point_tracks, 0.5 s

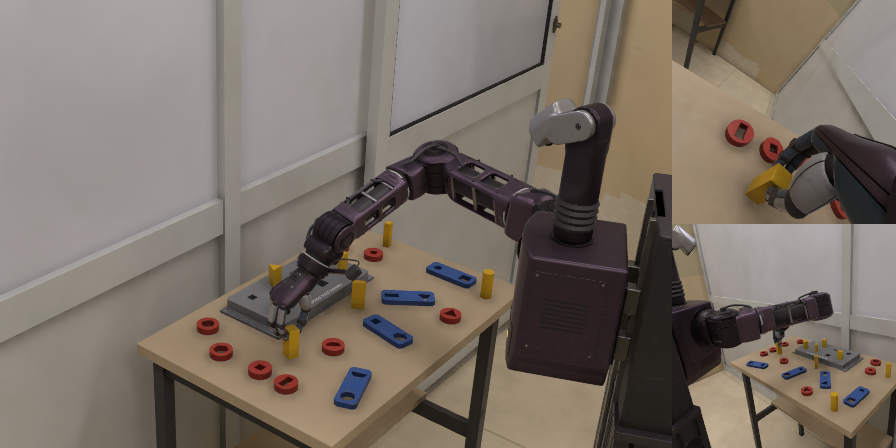R -84 198 1812, -5 89 45, -82 22 -53, 17, tips 13 24 104, 20 54 105, 5 54 105, -8 34 54, -18 33 48. Base. Camera 1051, 5 -89 -44
0: (291.6, 273.6, 1.759)
1: (298.4, 327.0, 1.822)
2: (281.4, 332.6, 1.803)
3: (0.013, 0.024, 0.104)
4: (0.020, 0.054, 0.105)
5: (0.005, 0.054, 0.105)
6: (-0.008, 0.034, 0.054)
7: (-0.018, 0.033, 0.048)
base: (0.000, 0.000, 0.000)

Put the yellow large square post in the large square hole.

0: (306.6, 217.0, 1.831)
1: (309.6, 270.9, 1.892)
2: (300.7, 274.6, 1.878)
3: (0.014, 0.037, 0.100)
4: (0.019, 0.046, 0.103)
5: (0.005, 0.046, 0.102)
6: (-0.008, 0.034, 0.051)
7: (-0.017, 0.033, 0.045)
